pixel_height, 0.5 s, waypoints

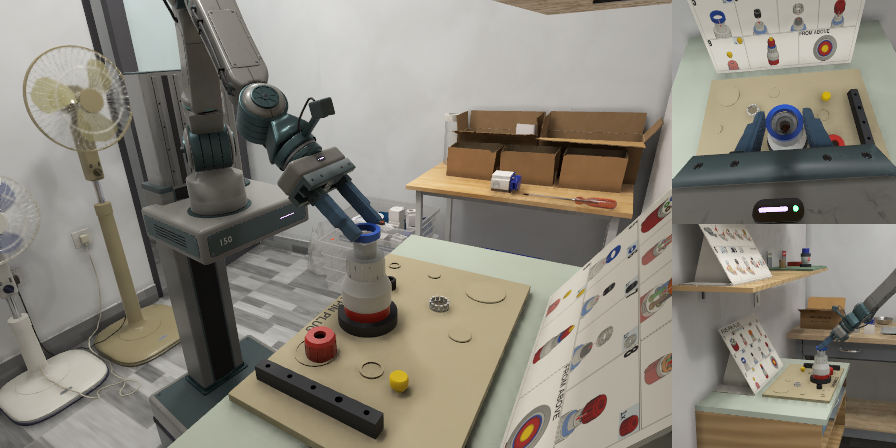R 24 220 535, 63 66 -41, -55 0 -84, 47. Camera 394, -2 38 93, 100 6 0

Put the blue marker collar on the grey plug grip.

R363240148500500500492
